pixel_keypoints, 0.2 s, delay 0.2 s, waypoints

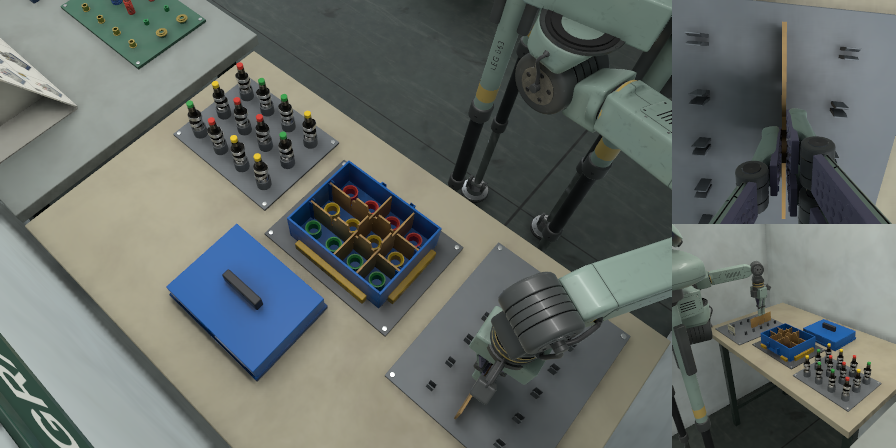R 226 212 805, 2 47 88, -79 -53 31, 3. Base. Camera 890, -2 -47 -88

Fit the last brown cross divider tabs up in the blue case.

R674677489658717492648705490 B500500500
